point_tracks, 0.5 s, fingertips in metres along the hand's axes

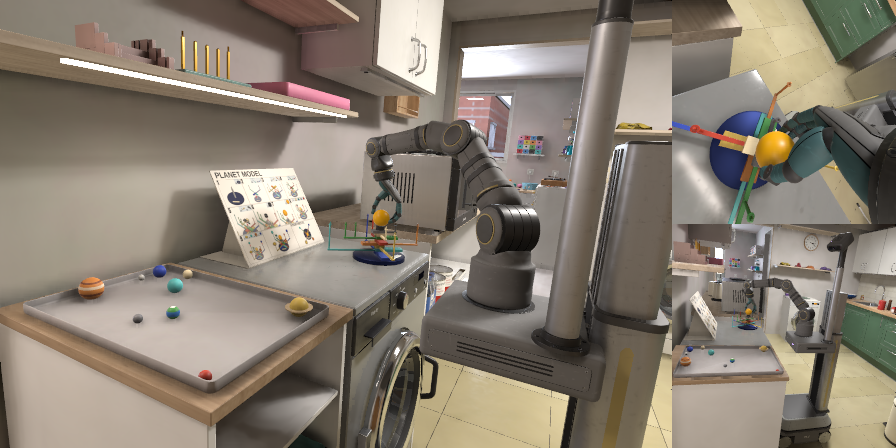R 150 -27 1302, -41 87 27, 87 46 -16, 49, tips 13 8 104, 19 69 105, 3 70 105. Base. Camera 348, 5 -98 -18
0: (398.9, 181.0, 1.270)
1: (372.2, 209.7, 1.307)
2: (391.5, 219.6, 1.296)
3 thumb: (0.013, 0.008, 0.104)
4 index: (0.019, 0.069, 0.105)
5 middle: (0.003, 0.070, 0.105)
base: (0.000, 0.000, 0.000)

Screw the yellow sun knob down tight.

0: (398.8, 180.7, 1.276)
1: (370.7, 209.1, 1.304)
2: (393.1, 219.9, 1.301)
3 thumb: (0.013, 0.003, 0.104)
4 index: (0.018, 0.075, 0.105)
5 middle: (0.003, 0.075, 0.105)
